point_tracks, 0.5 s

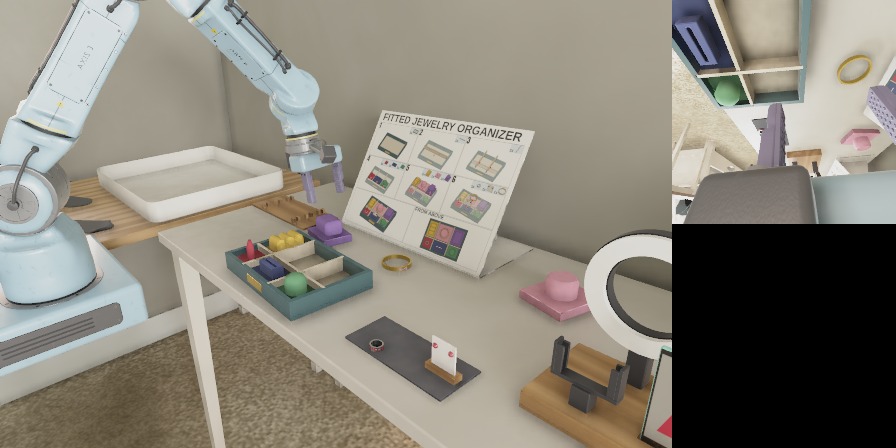R -44 -55 987, 18 95 26, 72 -30 63, 67. Camera 481, -5 -93 -37
0: (300.4, 134.3, 0.956)
1: (295.4, 201.2, 0.960)
2: (328.5, 189.3, 1.014)

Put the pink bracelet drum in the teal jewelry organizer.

0: (357.8, 142.3, 0.908)
1: (372.4, 210.5, 0.889)
2: (395.2, 195.4, 0.955)
